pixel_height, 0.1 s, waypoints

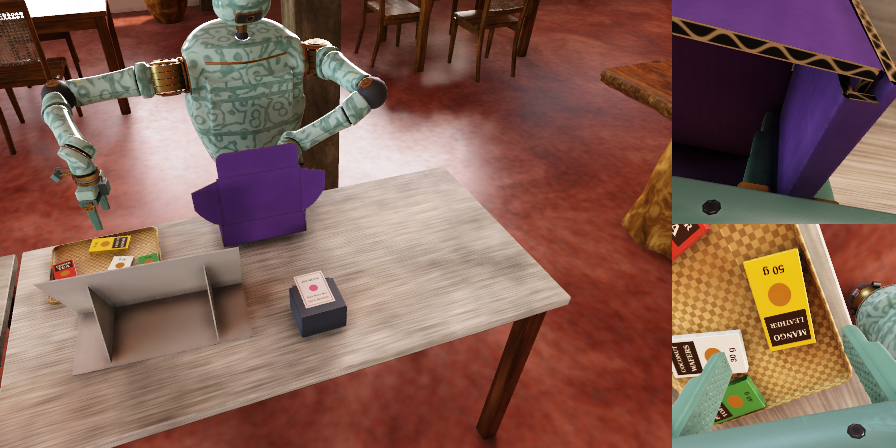R -660 900 1128, 2 100 -1, -15 1 99, 85. L -107 980 1256, 11 93 -34, 95 0 31, 9. Base. Camera 1020, 1 63 77, 100 -1 0

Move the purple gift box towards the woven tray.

R102215119 L284211038500496501491 B500499500
